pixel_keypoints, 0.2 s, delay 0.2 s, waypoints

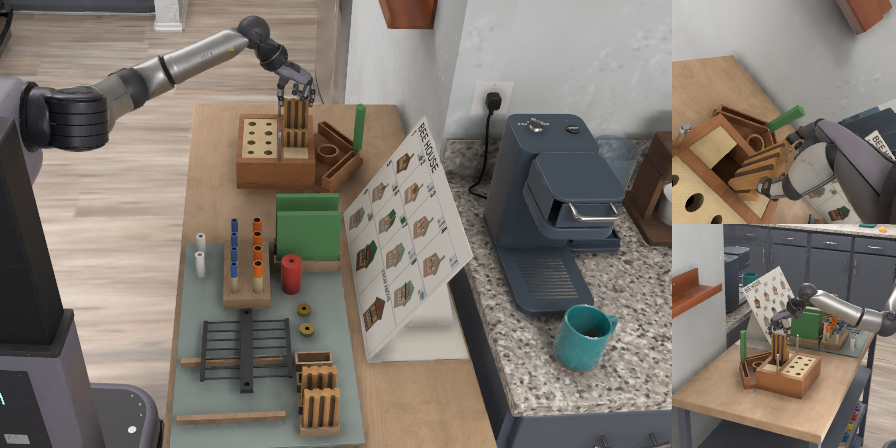R -91 -280 1707, -7 76 64, 100 0 10, 34, tips 12 7 105, 13 70 106, 5 37 52, -8 36 46. Base. Camera 1897, 6 -76 -65

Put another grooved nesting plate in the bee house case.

R462254503451323504469324503t502517498i501482498m500500501r500499501 B500500500
